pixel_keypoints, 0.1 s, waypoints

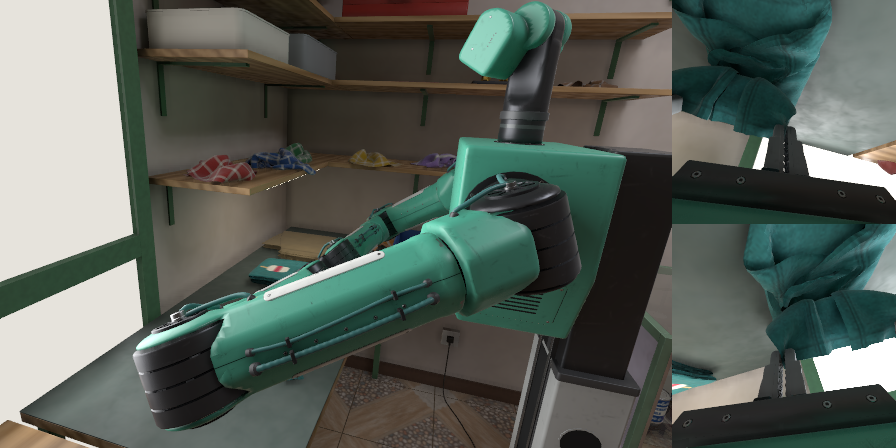R -132 206 980, -72 60 34, -33 13 -93, 5. L -174 240 847, -65 58 49, -33 36 -87, 2. Base. Camera 1387, 5 -96 -28

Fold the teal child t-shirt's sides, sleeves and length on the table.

R485583495456618499450623492 L459627495426666499429659492 B500500500
